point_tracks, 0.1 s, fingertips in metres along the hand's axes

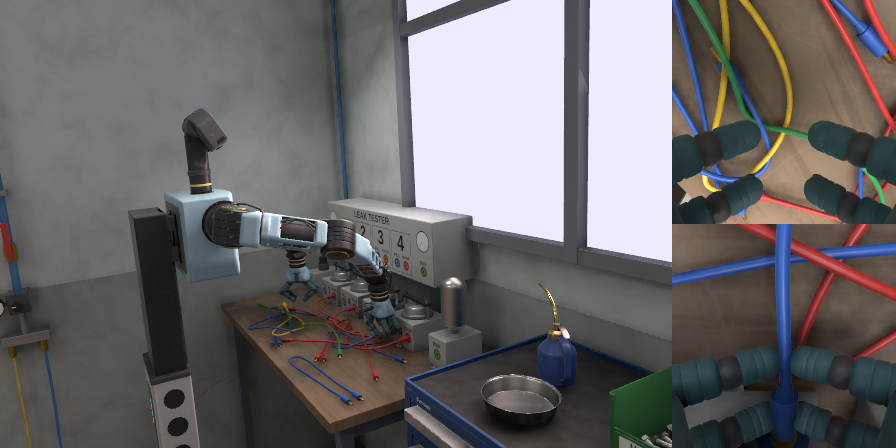R 157 366 1651, 14 97 20, -47 -12 88, 2, tips 18 -8 107, 19 10 107, -19 12 107, -19 -12 106. L -127 280 1833, 7 98 17, 100 -6 -5, 23, tips 19 20 109, 19 -20 109, -19 -20 109, -19 20 109. Base. Camera 674, -7 -98 -17
0: (379.4, 301.8, 1.627)
1: (385.7, 337.9, 1.642)
2: (382.0, 335.8, 1.661)
3 thumb: (0.018, -0.008, 0.107)
4 index: (0.019, 0.010, 0.107)
5 middle: (-0.019, 0.012, 0.107)
6 ring: (-0.019, -0.012, 0.106)
10: (296.6, 268.9, 1.813)
11: (305.4, 301.1, 1.832)
12: (293.3, 301.8, 1.834)
13 thumb: (0.019, 0.020, 0.109)
14 index: (0.019, -0.020, 0.109)
15 middle: (-0.019, -0.020, 0.109)
16 ring: (-0.019, 0.020, 0.109)
base: (0.000, 0.000, 0.000)

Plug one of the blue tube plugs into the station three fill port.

0: (379.4, 301.4, 1.627)
1: (384.4, 337.8, 1.641)
2: (381.1, 335.8, 1.658)
3 thumb: (0.018, -0.008, 0.104)
4 index: (0.019, 0.005, 0.102)
5 middle: (-0.019, 0.007, 0.103)
6 ring: (-0.019, -0.006, 0.102)
10: (297.0, 269.0, 1.814)
11: (305.8, 301.2, 1.833)
12: (293.6, 301.8, 1.835)
13 thumb: (0.019, 0.020, 0.110)
15 middle: (-0.019, -0.020, 0.110)
16 ring: (-0.019, 0.020, 0.110)
